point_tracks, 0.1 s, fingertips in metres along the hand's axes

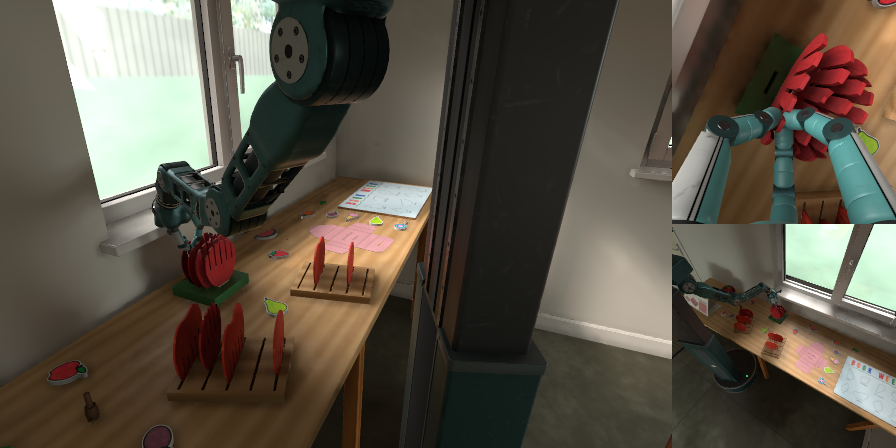R -395 55 1018, 13 74 66, 92 15 -35, 0, tips 0 -11 153, 6 3 151, -6 4 150. Base. Camera 1353, 1 -92 -38
0: (171.4, 209.5, 0.939)
1: (186.8, 242.8, 1.021)
2: (192.7, 244.0, 1.014)
3 thumb: (0.000, -0.011, 0.153)
4 index: (0.006, 0.003, 0.151)
5 middle: (-0.006, 0.004, 0.150)
base: (0.000, 0.000, 0.000)

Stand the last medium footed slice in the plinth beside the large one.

0: (171.5, 209.8, 0.940)
1: (186.9, 243.0, 1.022)
2: (192.7, 244.3, 1.015)
3 thumb: (0.000, -0.012, 0.152)
4 index: (0.007, 0.003, 0.151)
5 middle: (-0.007, 0.004, 0.150)
